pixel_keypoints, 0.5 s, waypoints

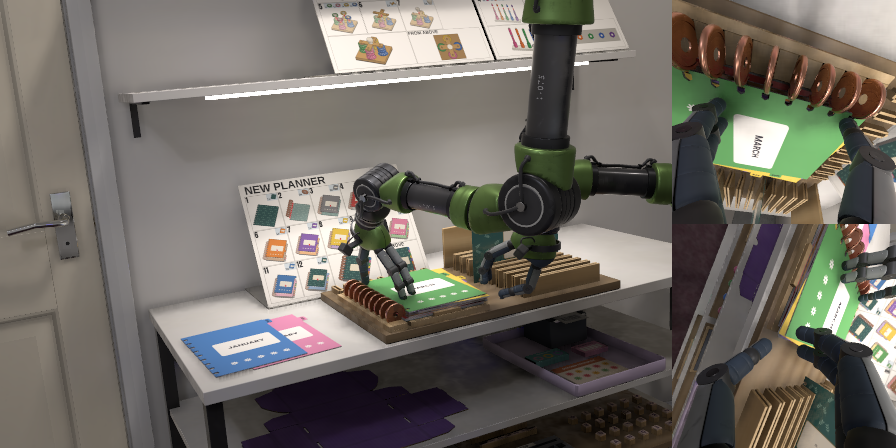R 319 119 1456, -52 70 48, -70 -68 23, 26, tips 0 -22 146, 12 21 147, -12 21 146. L 102 126 1541, 27 92 29, -55 -10 83, 126, tips 0 72 146, 12 -70 147, -12 -71 147. Base. Camera 1295, -8 -98 -21

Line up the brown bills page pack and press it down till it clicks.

R698526500666599500651578499t500500500i500500500m500500500 L532490513529564510565577501t500500500i500499500m500501500
